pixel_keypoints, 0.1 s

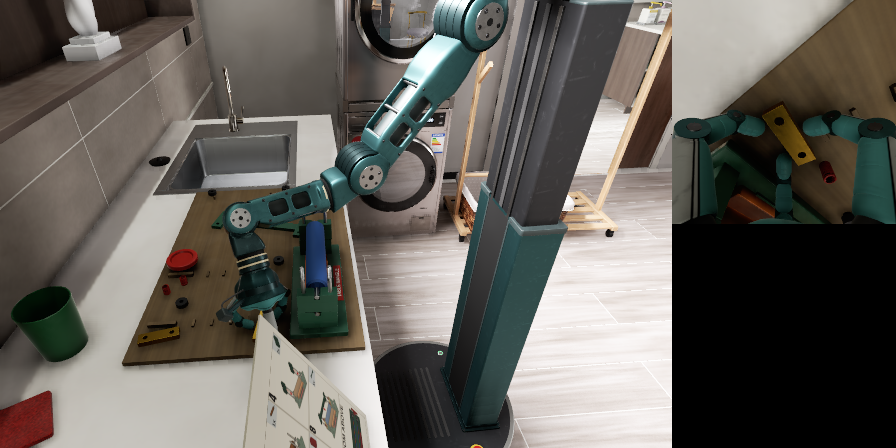R -148 220 858, 2 83 56, -44 -49 75, 47, tips 0 -32 136, 28 16 137, -27 16 136. Base. Camera 672, -2 -83 -56

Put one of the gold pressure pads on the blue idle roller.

R422592503436674500425638505t500500500i500500500m500500500 B500500500
